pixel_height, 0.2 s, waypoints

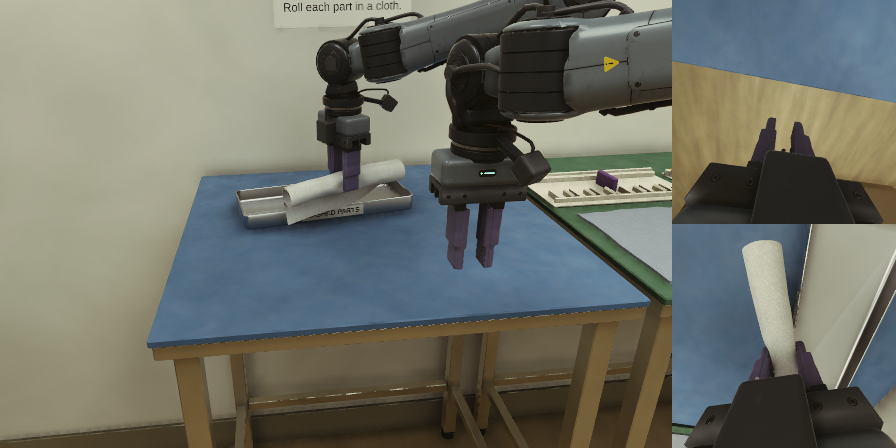R 9 324 919, 0 100 0, -55 0 83, 33. L 152 290 558, 0 100 0, 99 0 11, 24. Base. Camera 405, -1 41 91, 100 2 0

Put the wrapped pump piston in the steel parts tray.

R332176078500522500467 L469253115 B500500500
